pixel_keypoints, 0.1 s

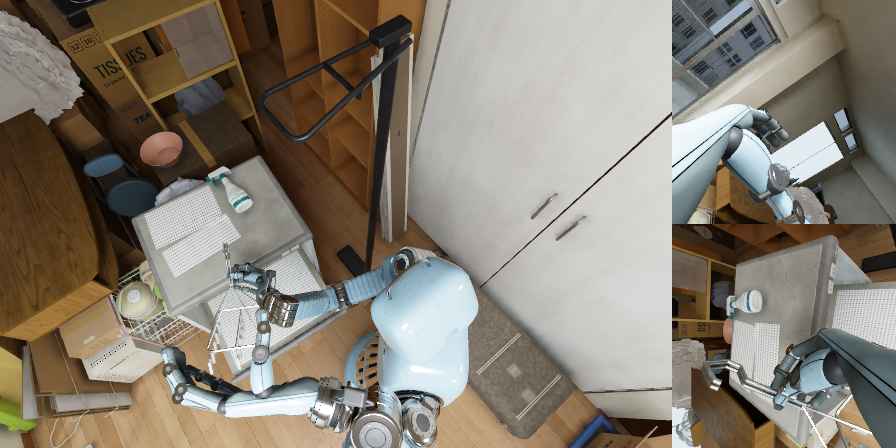R -310 149 1073, -99 -14 -1, 2 -20 98, 0, tips 15 78 125, 25 93 127, 6 95 126, -12 97 123, -27 94 106. L -166 160 502, -40 -85 34, 92 -38 13, 108, tips 16 -23 126, 25 -155 127, 6 -155 127, -11 -156 122, -28 -156 103. Camera 2193, -4 -45 -89

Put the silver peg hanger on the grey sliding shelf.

R440596534401583538406580546t503511497i499493497m501497499r500493498l500500500 L408801500
